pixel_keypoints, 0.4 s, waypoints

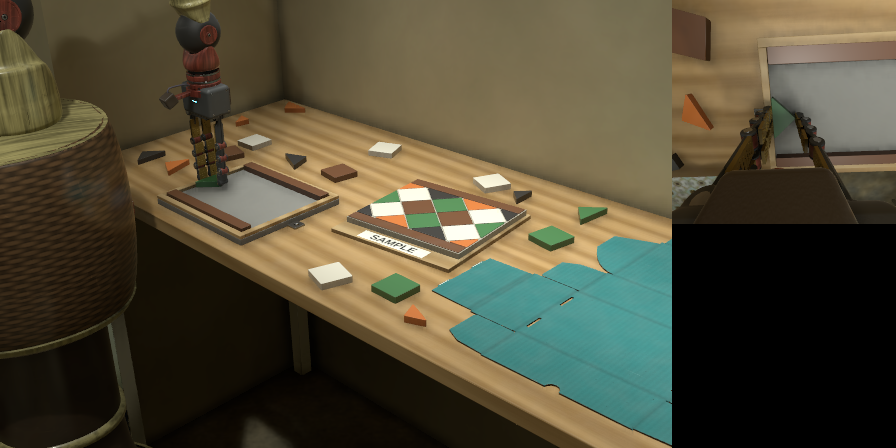R -239 -104 1784, 5 90 44, 68 29 -68, 36. Base. Camera 709, -5 -90 -43

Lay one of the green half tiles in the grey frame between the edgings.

R372333500368413503390427497 B500500500
